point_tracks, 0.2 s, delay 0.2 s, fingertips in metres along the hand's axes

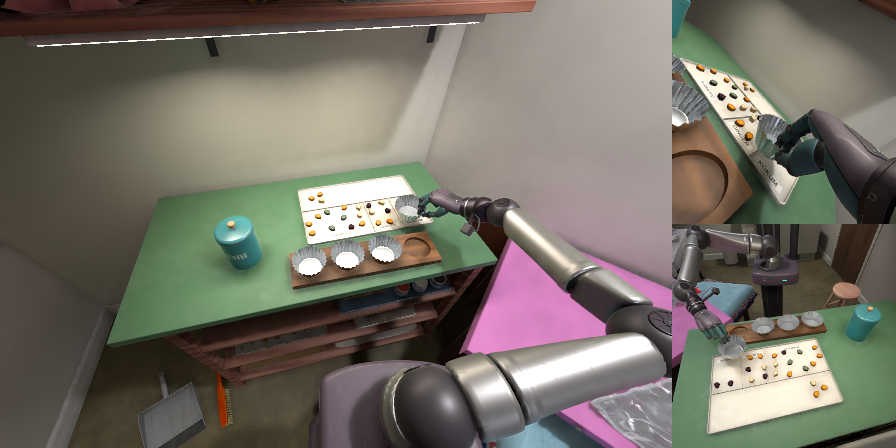R 292 -39 845, -32 34 88, -63 -78 7, 0, tips 15 40 124, 24 52 126, 6 54 125, -10 41 57, -22 41 52. Base. Camera 691, 0 -67 -74
0: (447.6, 195.8, 0.739)
1: (423.9, 213.7, 0.844)
2: (420.0, 209.1, 0.846)
3 thumb: (0.015, 0.040, 0.124)
4 index: (0.024, 0.052, 0.126)
5 middle: (0.006, 0.054, 0.125)
6 ring: (-0.010, 0.041, 0.057)
7 little: (-0.022, 0.041, 0.052)
base: (0.000, 0.000, 0.000)

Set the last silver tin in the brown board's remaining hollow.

0: (466.4, 221.3, 0.677)
1: (436.9, 239.2, 0.777)
2: (432.1, 234.9, 0.777)
3 thumb: (0.017, 0.052, 0.119)
4 index: (0.022, 0.045, 0.123)
5 middle: (0.005, 0.049, 0.122)
6 ring: (-0.011, 0.042, 0.056)
7 little: (-0.021, 0.041, 0.051)
